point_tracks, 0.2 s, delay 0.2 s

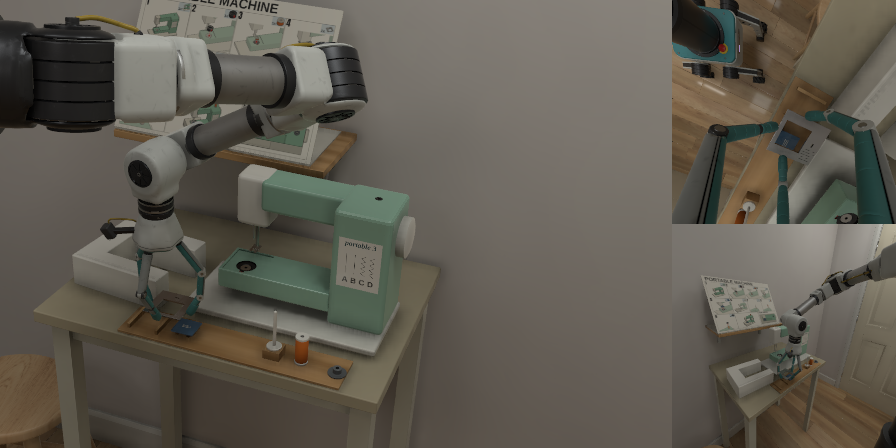R -312 155 1582, -5 86 50, 36 -45 82, 60, tips 0 -16 198, 39 20 199, -43 22 199. Base. Camera 1757, 6 -88 -47
0: (158.1, 252.9, 1.522)
1: (149.7, 321.4, 1.549)
2: (172.7, 297.8, 1.614)
3: (0.000, -0.016, 0.198)
4: (0.039, 0.020, 0.199)
5: (-0.043, 0.022, 0.199)
base: (0.000, 0.000, 0.000)

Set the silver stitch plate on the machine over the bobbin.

0: (213.8, 224.6, 1.533)
1: (206.5, 291.0, 1.566)
2: (223.3, 272.9, 1.619)
3: (0.000, -0.012, 0.196)
4: (0.025, 0.016, 0.197)
5: (-0.027, 0.018, 0.198)
